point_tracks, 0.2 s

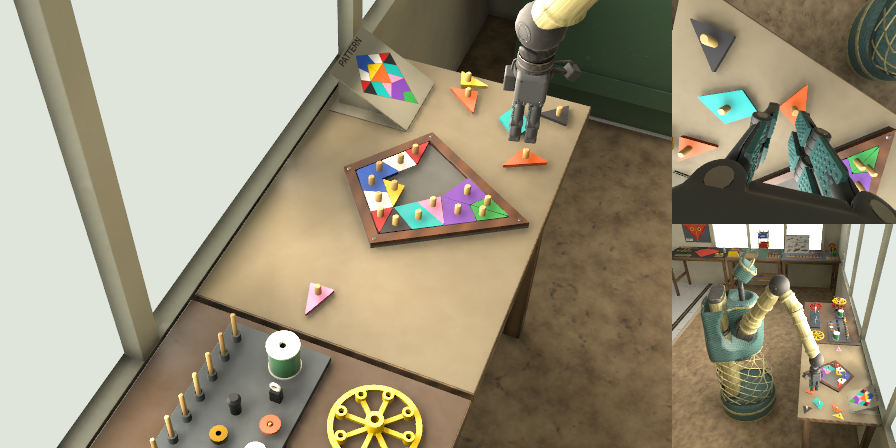R 352 -181 1796, 1 68 73, -19 72 -66, 24. Base. Camera 1281, -2 -67 -74
0: (531.4, 75.8, 1.708)
1: (523.3, 118.8, 1.811)
2: (521.9, 134.2, 1.782)
base: (0.000, 0.000, 0.000)

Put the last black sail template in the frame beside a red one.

0: (551.1, 63.1, 1.732)
1: (544.2, 106.5, 1.834)
2: (539.1, 120.8, 1.807)
